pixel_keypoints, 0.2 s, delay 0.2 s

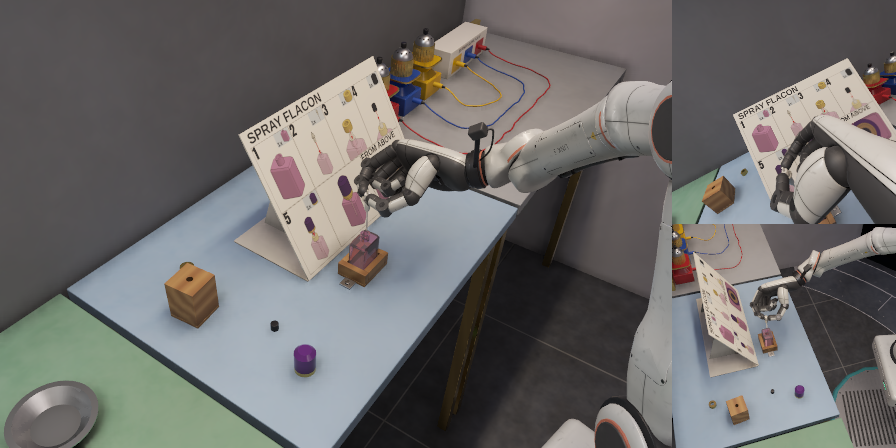R 45 -42 1059, -81 59 7, -38 -60 70, 0, tips 25 50 154, 26 79 157, 9 62 94, -15 60 83, -31 58 76. Camera 800, 2 -78 -63

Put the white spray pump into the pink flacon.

R579428522526488518521478518t501505499i501496498m500501497r500501497l501501498
